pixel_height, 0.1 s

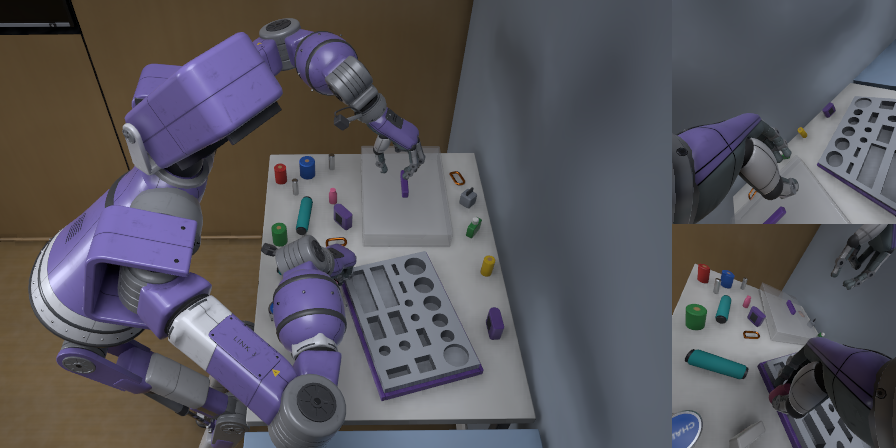R -12 1042 756, 0 100 -1, 61 0 79, 13, tips 15 32 124, 24 59 126, 6 61 125, -10 42 56. L 121 888 935, 0 100 0, -98 1 22, 32, tips 15 -23 125, 24 -69 126, 6 -70 125, -10 -40 66. Base. Camera 1141, 0 75 66, 100 0 0

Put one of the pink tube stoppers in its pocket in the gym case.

R347296101500485501487t501511496i498493498m500494498r500500500 L386162228500505500494t500498500i500500499m500501500r500500499 B500500500
